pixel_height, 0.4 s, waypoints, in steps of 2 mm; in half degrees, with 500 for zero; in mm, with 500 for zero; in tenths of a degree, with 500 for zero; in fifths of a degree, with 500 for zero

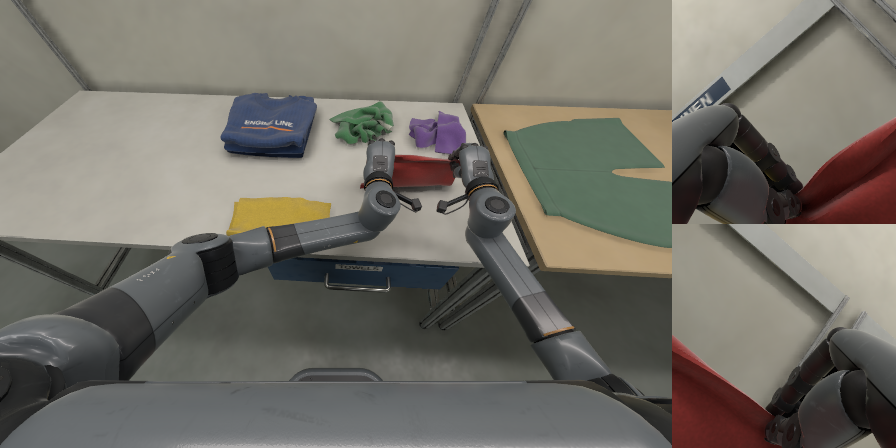R 321 458 534, 5 61 79, 4 -79 61, 1, tips 17 35 123, 24 50 125, 6 54 127, -13 47 121. L 123 456 548, 5 61 79, -4 79 -61, 0, tips 16 -37 123, 24 -50 125, 6 -53 127, -13 -48 121. Base. Head 0 55. Camera 1402, 0 82 57, 100 0 0

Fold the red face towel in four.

R455172465500500500499t506541478i498474486m500482490r500500500 L379168465500499500500t507461478i498525486m500517490r500500500 B500500500
